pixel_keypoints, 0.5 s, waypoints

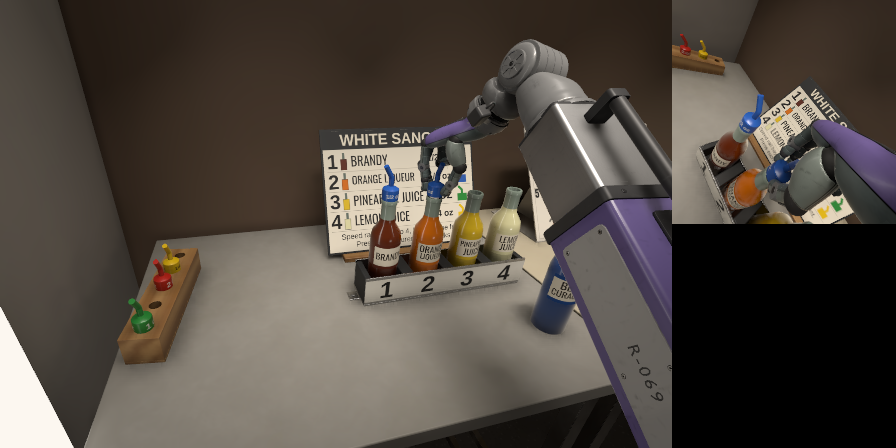R 182 -69 653, -3 88 47, -62 -38 68, 21, tips 15 28 122, 24 64 123, 6 65 123, -8 28 64, -17 31 56. Base. Camera 466, 3 -88 -46

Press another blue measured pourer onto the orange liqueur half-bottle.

R608357509603458517592451500t504532485i497483495m499483492r500500499l501500501 B500500500
